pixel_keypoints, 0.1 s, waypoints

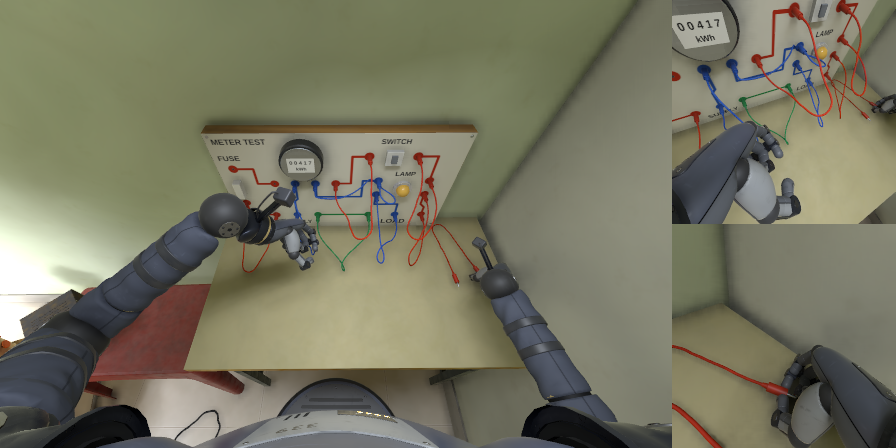R 439 157 766, -11 30 95, 95 -23 18, 1, tips 18 34 106, 19 56 108, 6 43 70, -10 40 62, -21 39 56. L -48 76 554, 53 77 37, -16 51 -84, 17, tips 17 -25 107, 17 -70 108, 6 -43 74, -10 -40 66, -22 -40 59. Base. Head 0 52. Camera 694, 0 -62 -78

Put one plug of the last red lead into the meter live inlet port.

R670567498640575500642573497t500502500i500496498m500500500r500500499l501500499 L445487500476558496480540506t500500500i500500500m500500500r500500500l500500500 B500500500 E500500
